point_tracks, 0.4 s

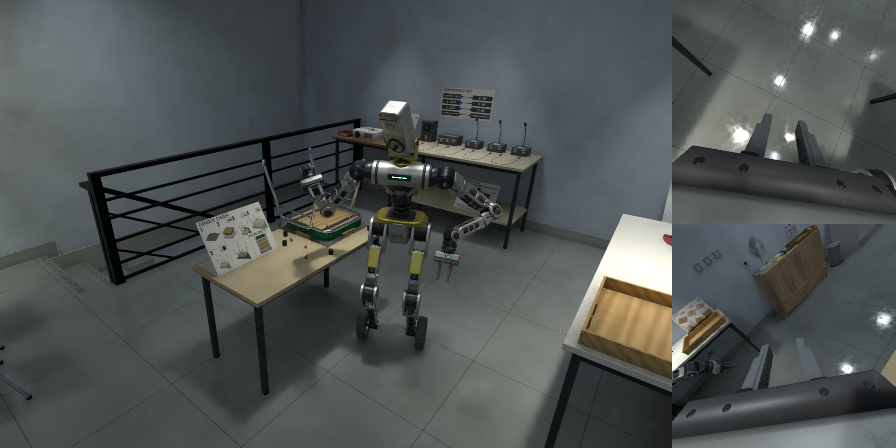R -85 -135 1951, 32 68 -66, -94 32 -12, 34. L 504 257 1916, -23 97 -10, -90 -18 39, 34. Base. Camera 1720, 0 -92 -40
0: (310.3, 179.7, 2.030)
1: (322.5, 193.2, 1.954)
2: (311.9, 196.7, 1.948)
10: (446.9, 252.7, 1.928)
11: (436.0, 276.2, 1.926)
12: (447.5, 278.8, 1.905)
base: (0.000, 0.000, 0.000)

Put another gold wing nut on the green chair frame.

0: (308.2, 182.6, 2.096)
1: (316.7, 193.5, 2.002)
2: (305.9, 192.5, 1.988)
10: (446.8, 252.8, 1.928)
11: (436.0, 276.2, 1.927)
12: (447.4, 278.8, 1.906)
